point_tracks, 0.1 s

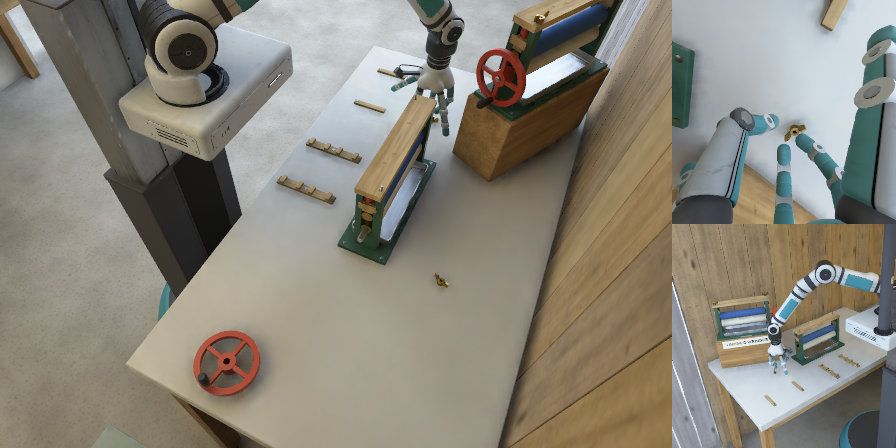R 263 -328 1324, 0 59 80, 84 -44 33, 30, tips 0 -23 147, 113 -37 129, 14 19 146, -14 19 147, -113 -37 129. Base. Camera 928, 0 -59 -80
0: (434.8, 71.9, 1.228)
1: (420.6, 111.2, 1.316)
2: (434.1, 104.8, 1.333)
3: (0.000, -0.023, 0.147)
4: (0.113, -0.037, 0.129)
5: (0.014, 0.019, 0.146)
6: (-0.014, 0.019, 0.147)
7: (-0.113, -0.037, 0.129)
base: (0.000, 0.000, 0.000)

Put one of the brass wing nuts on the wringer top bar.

0: (439.9, 75.9, 1.253)
1: (425.5, 114.1, 1.341)
2: (438.8, 107.8, 1.358)
5: (0.014, 0.019, 0.147)
6: (-0.013, 0.019, 0.147)
7: (-0.113, -0.036, 0.129)
